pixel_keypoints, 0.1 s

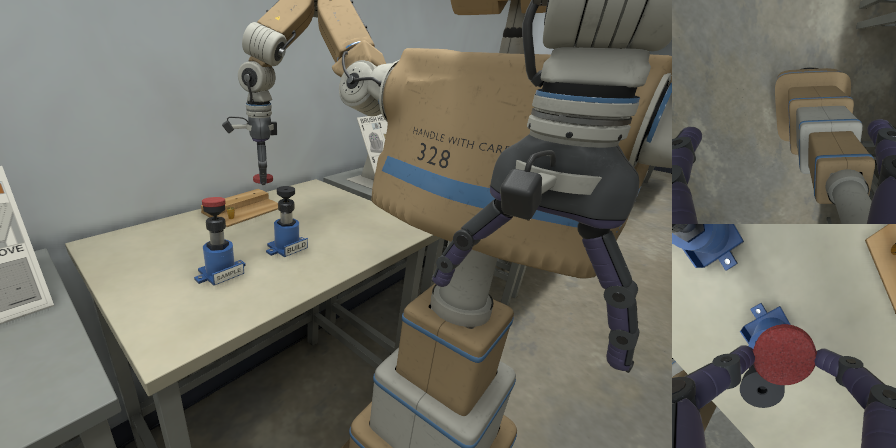R -188 -126 944, -3 90 43, -21 -43 88, 45, tips 0 -30 146, 0 31 146. L 160 73 320, -3 90 43, -72 -32 61, 126, tips 0 75 146, 0 -74 147. Base. Camera 506, 4 -90 -43

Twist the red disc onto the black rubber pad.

R428353496430429503429419490t500515496i500477493 L738427491616574493796693493 B481527500
